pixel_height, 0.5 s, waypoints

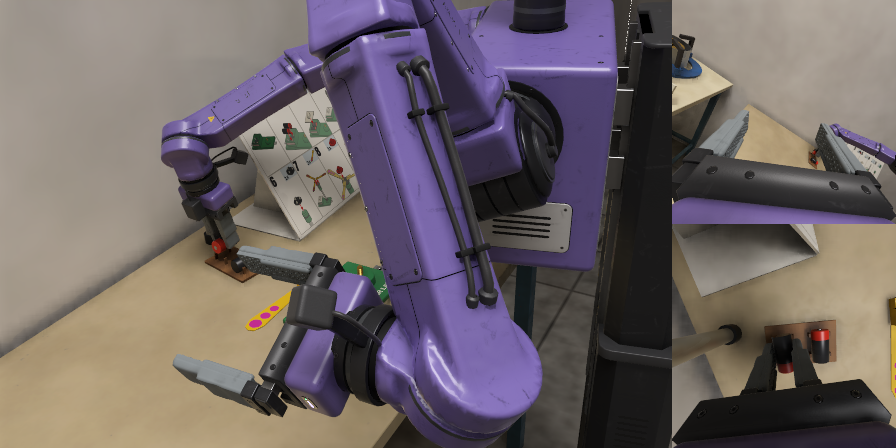R -259 619 1107, 15 97 17, 78 -1 -63, 25. L -115 322 449, -85 7 52, 45 -43 78, 94. Base. Camera 670, -4 48 88, 100 8 0

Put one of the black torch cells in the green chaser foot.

R232218105484418506475 L226312349
